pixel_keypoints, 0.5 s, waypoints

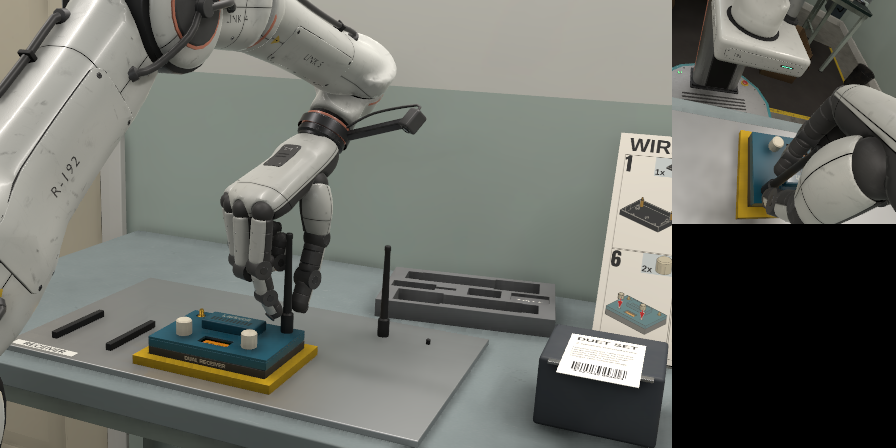R -58 87 967, 2 99 16, -75 12 -65, 5, tips 22 48 177, 22 86 178, 9 62 102, -14 57 91, -31 57 82. Base. Camera 396, 4 -97 -24

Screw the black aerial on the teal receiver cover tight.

R442459491451605504446616492t499499500i500499500m499500503r500500502l500499503
